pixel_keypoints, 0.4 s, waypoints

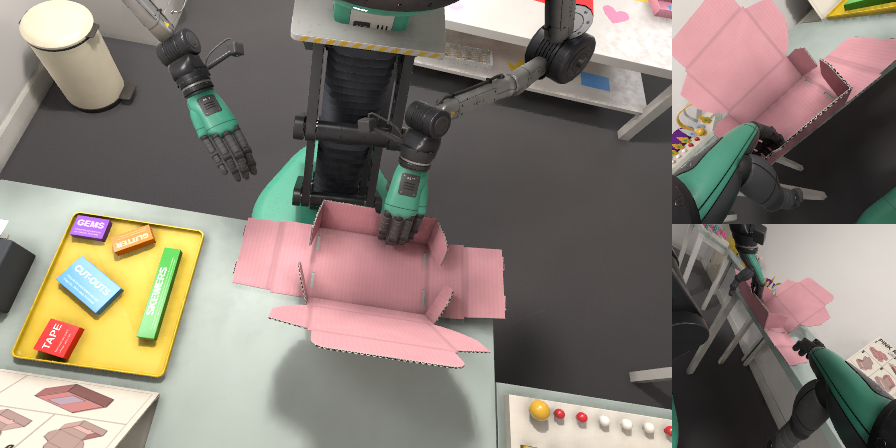R -208 -140 848, 8 67 74, 54 60 -59, 96, tips 16 -36 106, 21 129 107, 4 130 109, -12 131 104, -31 125 83. L 106 -9 841, -9 43 90, 20 -88 44, 62, tips 15 -8 125, 21 -85 126, 4 -86 125, -13 -86 122, -28 -88 109. Base. Camera 1524, 10 -42 -90

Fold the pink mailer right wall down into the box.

R383322500t500500500m500500500r500500500l501500500 L550441502541462500535509503t500500500i500500500m500500500r500500500l500500500 B500500500
